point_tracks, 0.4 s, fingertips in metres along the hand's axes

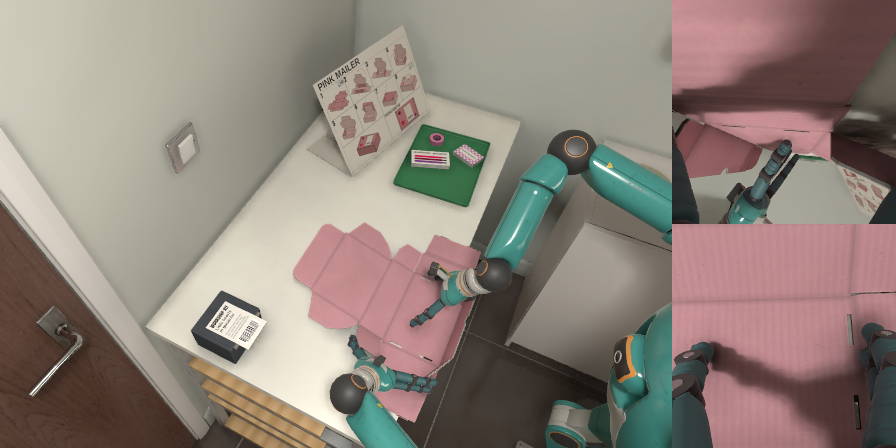R 222 184 1206, -46 34 82, 44 -72 54, 126, tips 0 -72 146, 12 74 147, -12 76 146. L 130 313 1116, 45 -2 89, -81 -42 41, 126, tips 0 102 125, 12 -100 132, -12 -105 127. Base. Camera 1880, 0 -62 -78
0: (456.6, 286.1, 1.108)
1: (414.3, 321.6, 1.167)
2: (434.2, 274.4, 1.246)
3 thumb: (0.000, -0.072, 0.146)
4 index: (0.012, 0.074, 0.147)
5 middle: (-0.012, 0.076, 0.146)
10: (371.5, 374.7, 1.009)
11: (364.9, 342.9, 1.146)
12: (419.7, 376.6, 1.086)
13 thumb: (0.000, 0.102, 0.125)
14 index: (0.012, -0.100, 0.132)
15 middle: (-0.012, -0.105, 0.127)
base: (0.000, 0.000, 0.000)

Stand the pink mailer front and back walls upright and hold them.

0: (455.7, 289.5, 1.117)
1: (415.0, 323.4, 1.178)
2: (433.1, 279.8, 1.252)
4 index: (0.012, 0.074, 0.146)
5 middle: (-0.012, 0.054, 0.152)
10: (377.1, 365.0, 1.030)
11: (375.4, 333.1, 1.165)
12: (425.5, 372.3, 1.100)
13 thumb: (0.000, 0.102, 0.126)
14 index: (0.012, -0.104, 0.127)
15 middle: (-0.012, -0.099, 0.130)
